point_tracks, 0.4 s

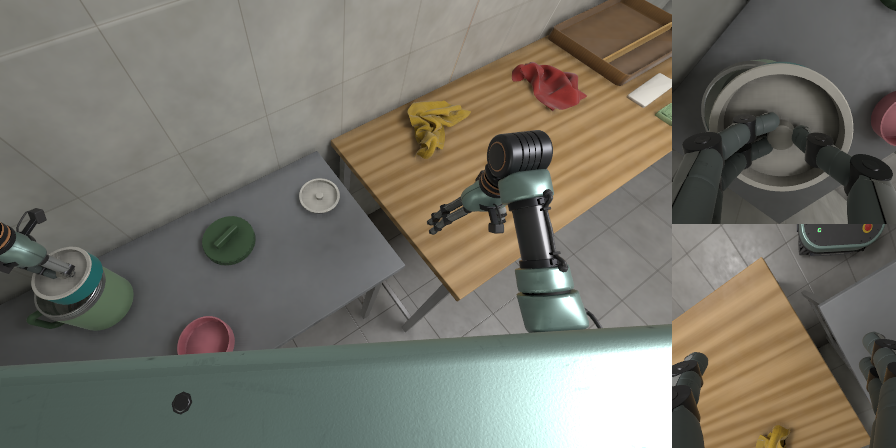R 287 -2 728, 0 46 89, -100 5 -3, 126, tips 0 -75 146, 12 74 147, -12 74 147. L -584 100 701, 0 46 89, 97 21 -11, 12, tips 0 15 145, 12 -12 146, -12 -16 146. Base. Camera 1658, 0 -46 -89
0: (487.4, 192.7, 0.622)
1: (497.6, 220.6, 0.730)
2: (432.4, 224.0, 0.726)
3: (0.000, -0.075, 0.146)
4: (0.012, 0.074, 0.147)
5: (-0.012, 0.074, 0.147)
10: (11.4, 247.4, 0.595)
11: (67.1, 271.4, 0.700)
12: (54.0, 268.1, 0.703)
13: (0.000, 0.015, 0.145)
14: (0.012, -0.012, 0.146)
15: (-0.012, -0.016, 0.146)
base: (0.000, 0.000, 0.000)

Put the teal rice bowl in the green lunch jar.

0: (487.5, 192.7, 0.622)
1: (497.7, 220.6, 0.730)
2: (432.4, 224.0, 0.726)
10: (-5.2, 254.9, 0.607)
11: (49.4, 276.8, 0.713)
12: (41.3, 274.8, 0.715)
13: (0.000, -0.014, 0.128)
14: (0.012, 0.012, 0.134)
15: (-0.012, 0.010, 0.134)
